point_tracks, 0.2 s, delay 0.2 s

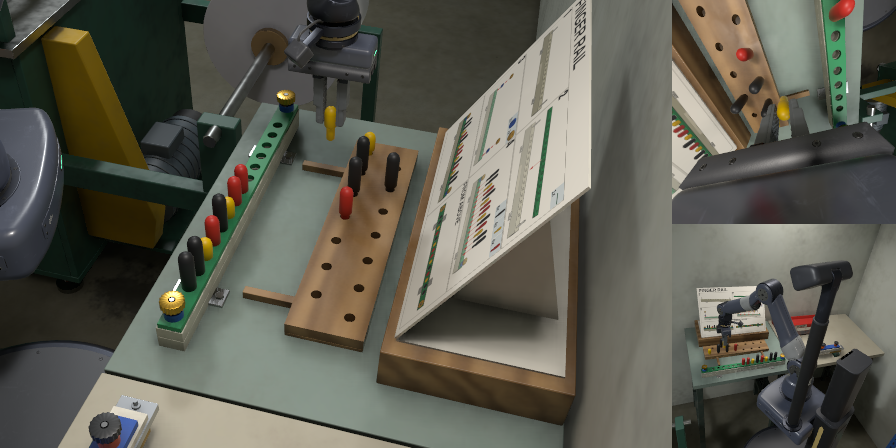R -7 -154 1074, -3 74 67, -97 -19 16, 17. Base. Camera 745, 4 -74 -67
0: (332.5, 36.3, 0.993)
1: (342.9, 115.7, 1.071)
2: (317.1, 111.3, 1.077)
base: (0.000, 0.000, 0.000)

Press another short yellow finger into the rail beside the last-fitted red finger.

0: (267.0, 57.5, 0.986)
1: (278.9, 135.3, 1.065)
2: (259.5, 131.8, 1.069)
